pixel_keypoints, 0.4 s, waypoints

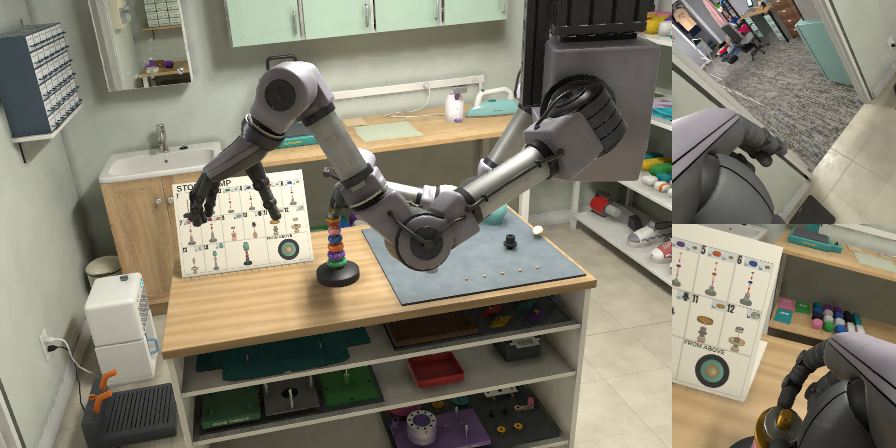R -8 -23 1772, -30 89 34, -1 -36 93, 13, tips 15 26 108, 22 63 110, 5 43 65, -12 41 58, -27 38 53. L -154 -17 969, 8 91 41, 98 0 -19, 96, tips 15 12 123, 26 -105 124, 5 -106 125, -16 -106 122, -40 -102 103. Base. Camera 901, -8 -91 -41

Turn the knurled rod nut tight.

R504439480494489505499486494t502509496i499489494m500501498r500501498l500501498 L392375500
